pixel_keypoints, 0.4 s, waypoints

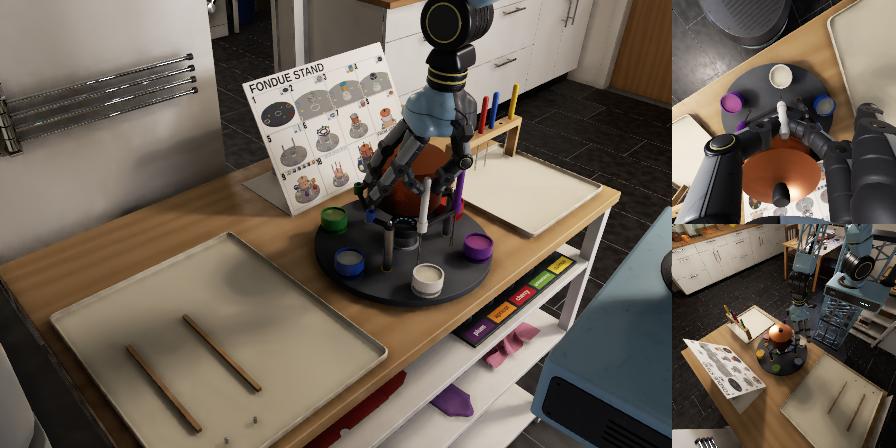R 157 -69 997, -6 82 57, -98 6 -20, 7, tips 0 -16 175, 30 103 173, 0 14 177, -30 95 176. Camera 727, 0 -82 -57

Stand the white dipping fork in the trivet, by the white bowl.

R602341501599437501581439500t500498500i500501500m500501500r500500500
